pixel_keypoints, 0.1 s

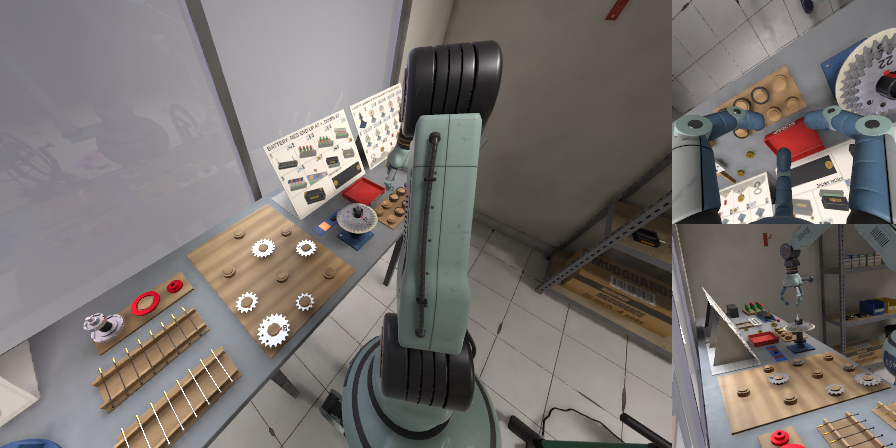R 207 -133 794, -1 67 74, -98 -16 14, 49, tips 0 -32 134, 28 16 135, -28 16 135. Base. Camera 673, 0 -67 -74

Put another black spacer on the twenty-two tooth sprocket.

R572397525571445520555440525t500499501i499499498m503499498 B500500500
